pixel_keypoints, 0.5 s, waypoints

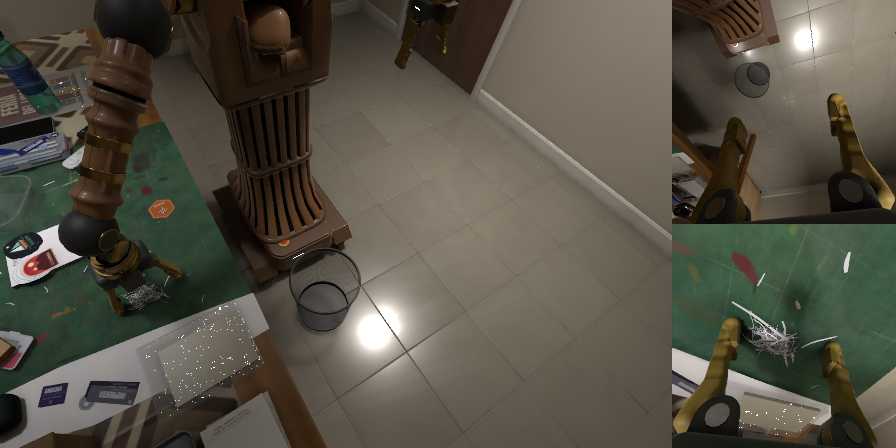R -369 126 671, -6 55 83, 77 -51 39, 100. L 189 -375 762, -6 55 83, 85 -41 33, 100. Camera 1428, 6 -55 -83

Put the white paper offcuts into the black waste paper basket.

R283559497295613516328588480 L600158500603237500562257500
